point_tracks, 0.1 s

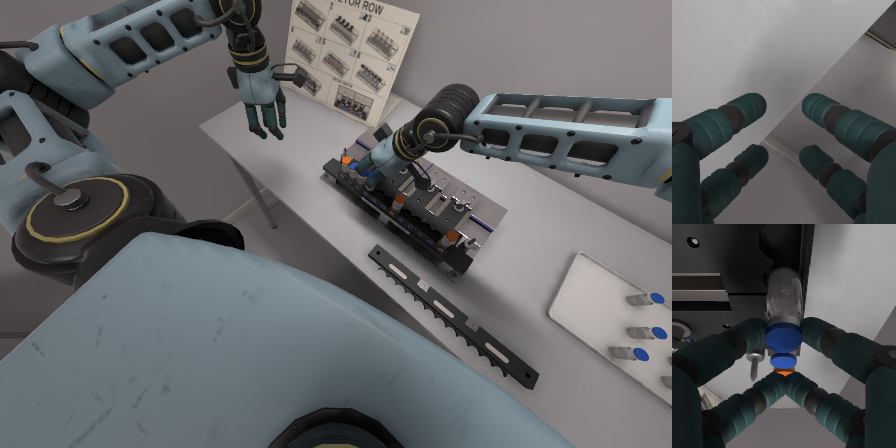R 77 -125 517, -33 9 94, -69 66 -31, 15, tips 18 -16 130, 19 16 131, -19 6 127, -19 -5 127. L -141 -215 501, 0 44 90, -7 90 -44, 20, tips 19 18 131, 19 -18 131, -19 -18 131, -19 18 131. Base. Camera 550, 0 -44 -90
0: (399.9, 147.9, 0.404)
1: (373.2, 164.5, 0.522)
2: (363.4, 173.5, 0.511)
3: (0.018, -0.016, 0.130)
4: (0.019, 0.016, 0.131)
5: (-0.019, 0.006, 0.127)
6: (-0.019, -0.005, 0.127)
10: (254.4, 70.5, 0.393)
11: (270.1, 133.3, 0.492)
12: (273.5, 120.6, 0.510)
13: (0.019, 0.018, 0.131)
14: (0.019, -0.018, 0.131)
15: (-0.019, -0.018, 0.131)
16: (-0.019, 0.018, 0.131)
base: (0.000, 0.000, 0.000)

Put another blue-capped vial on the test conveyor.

0: (399.4, 150.0, 0.409)
1: (371.1, 167.8, 0.525)
2: (365.5, 172.9, 0.519)
3: (0.019, -0.003, 0.126)
4: (0.019, -0.005, 0.122)
5: (-0.019, -0.003, 0.123)
6: (-0.019, 0.004, 0.122)
10: (254.5, 70.5, 0.393)
11: (270.2, 133.2, 0.492)
12: (273.6, 120.6, 0.509)
14: (0.019, -0.018, 0.132)
